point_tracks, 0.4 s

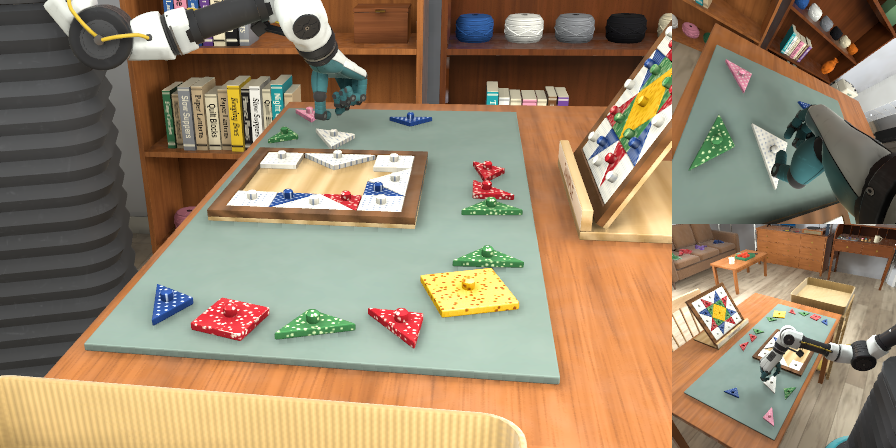R -3 -184 1370, 2 92 39, 56 -34 75, 11, tips 18 29 107, 18 65 108, 7 43 74, -10 40 66, -21 39 59. Base. Camera 414, -3 -92 -39
0: (331.7, 49.9, 1.323)
1: (328.5, 120.5, 1.359)
2: (338.3, 116.5, 1.382)
3: (0.018, 0.029, 0.107)
4: (0.018, 0.065, 0.108)
5: (0.007, 0.043, 0.074)
6: (-0.010, 0.040, 0.066)
7: (-0.021, 0.039, 0.059)
base: (0.000, 0.000, 0.000)

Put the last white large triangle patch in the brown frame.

0: (331.8, 54.0, 1.326)
1: (328.9, 124.4, 1.362)
2: (338.8, 120.2, 1.385)
3: (0.018, 0.028, 0.107)
4: (0.018, 0.064, 0.108)
5: (0.007, 0.044, 0.074)
